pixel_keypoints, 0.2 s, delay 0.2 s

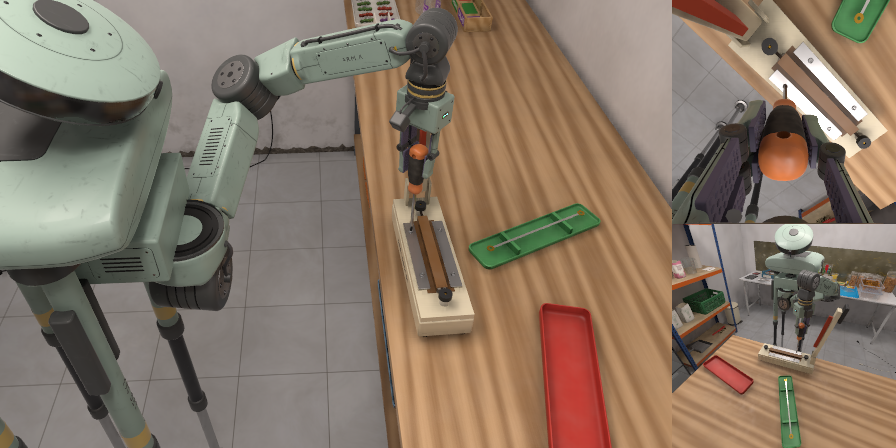R 151 -111 1079, 1 74 68, 75 44 -49, 31. Base. Camera 889, -1 -73 -68

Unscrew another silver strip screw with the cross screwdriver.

R584325501568412486589408515 B500500500
